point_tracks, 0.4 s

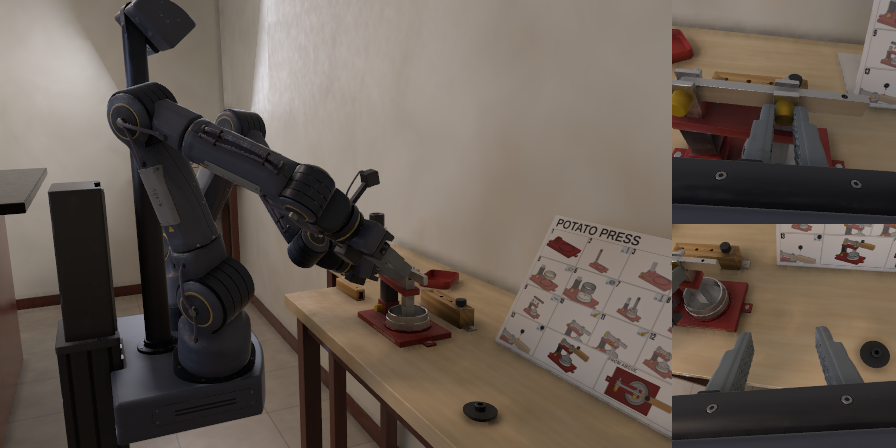R 98 71 1016, 63 53 56, 58 16 -80, 54. L 135 109 1283, 86 28 43, 40 17 -90, 15. Base. Camera 500, -2 -98 -20
0: (348.4, 227.1, 0.949)
1: (377.6, 259.0, 1.046)
2: (405.1, 267.9, 0.987)
10: (349.9, 258.7, 1.231)
11: (399.8, 274.3, 1.268)
12: (391.9, 270.3, 1.299)
base: (0.000, 0.000, 0.000)

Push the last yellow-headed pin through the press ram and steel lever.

0: (348.4, 227.1, 0.949)
1: (377.7, 259.0, 1.046)
2: (405.2, 268.0, 0.987)
10: (349.8, 259.1, 1.232)
11: (401.6, 275.4, 1.260)
12: (390.1, 269.7, 1.307)
